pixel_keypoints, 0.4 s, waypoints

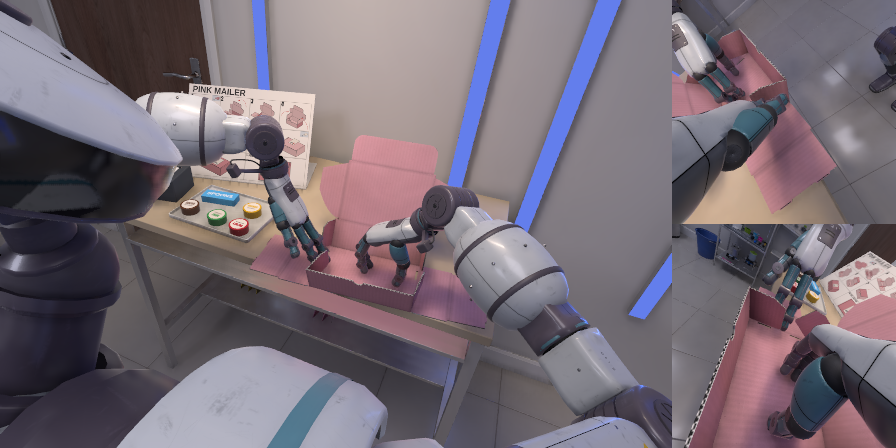R 106 115 921, -4 81 58, -81 -36 45, 61, tips 21 17 153, 30 98 155, 6 98 154. L -148 34 950, -38 64 67, -83 -56 6, 34, tips 73 -128 91, 38 -175 122, 4 -190 125. Base. Camera 1445, 4 -81 -58

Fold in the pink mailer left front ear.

R548518508553585513531568504t506512500i500500500m500500500 L428467485403511478425529483t500500500i500496496m503500500 B500500500
